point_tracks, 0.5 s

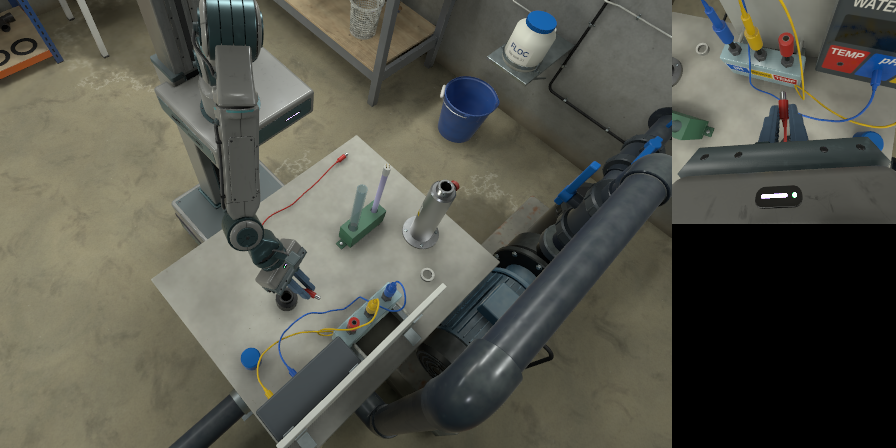R -66 148 955, 51 62 59, -46 78 -43, 12. Base. Camera 1867, 7 -46 -88
0: (273.7, 258.4, 0.884)
1: (309.1, 283.2, 0.962)
2: (302.1, 295.4, 0.948)
base: (0.000, 0.000, 0.000)

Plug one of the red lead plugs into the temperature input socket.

0: (280.4, 299.4, 0.873)
1: (308.7, 333.6, 0.937)
2: (302.0, 340.0, 0.930)
